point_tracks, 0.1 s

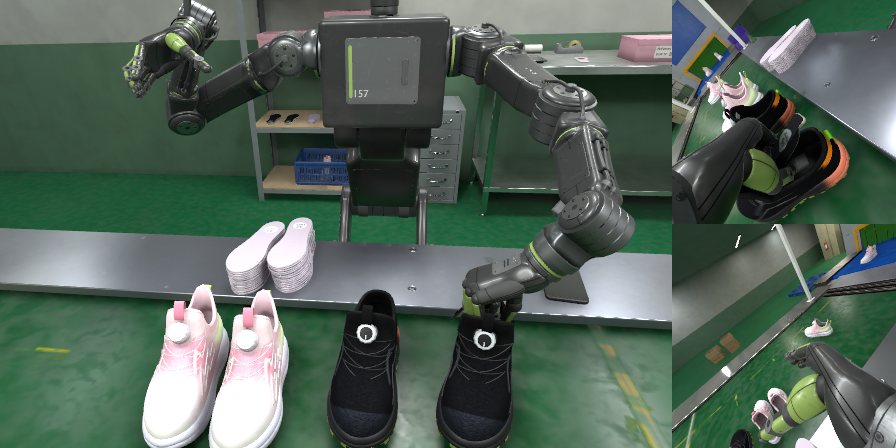R -280 -257 764, 47 71 -52, -87 29 -40, 96, tips 15 -12 123, 21 106 124, 4 106 125, -13 107 122, -28 104 102. L 224 156 677, 0 90 43, 95 13 -28, 2, tips 16 -35 123, 16 -58 125, 7 -45 63, -10 -43 56, -22 -42 51. Camera 513, -3 -89 -46
0: (152.0, 37.1, 0.826)
1: (204.1, 67.0, 0.787)
2: (134.8, 77.7, 0.741)
3: (0.015, -0.012, 0.123)
4: (0.021, 0.106, 0.124)
5: (0.004, 0.106, 0.125)
6: (-0.013, 0.107, 0.122)
7: (-0.028, 0.104, 0.102)
10: (495.5, 257.2, 0.626)
11: (491.4, 328.0, 0.674)
12: (476.0, 325.1, 0.680)
13: (0.016, -0.035, 0.123)
14: (0.016, -0.058, 0.125)
15: (0.007, -0.045, 0.063)
16: (-0.010, -0.043, 0.056)
17: (-0.022, -0.042, 0.051)

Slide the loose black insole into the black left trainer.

0: (151.9, 37.1, 0.826)
1: (204.1, 67.1, 0.787)
2: (134.7, 77.7, 0.741)
10: (495.3, 257.2, 0.626)
11: (490.5, 327.9, 0.674)
12: (476.7, 325.4, 0.680)
13: (0.016, -0.044, 0.120)
14: (0.017, -0.049, 0.121)
15: (0.007, -0.045, 0.062)
17: (-0.021, -0.042, 0.051)
